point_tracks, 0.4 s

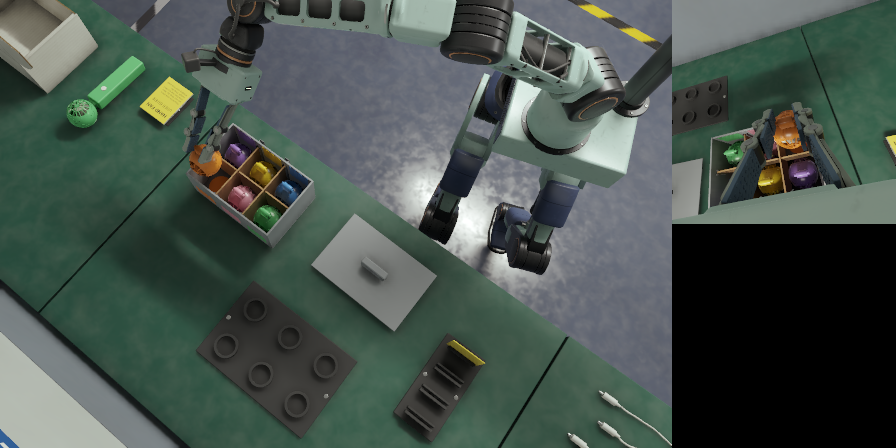R -254 -144 984, -44 76 49, -79 -58 20, 27. Base. Camera 1083, 0 -31 -95
0: (220.1, 89.0, 0.926)
1: (208.0, 152.7, 0.980)
2: (189.4, 138.8, 0.989)
base: (0.000, 0.000, 0.000)

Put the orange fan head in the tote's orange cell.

0: (226.4, 101.1, 0.962)
1: (213.0, 161.1, 1.015)
2: (196.8, 148.9, 1.023)
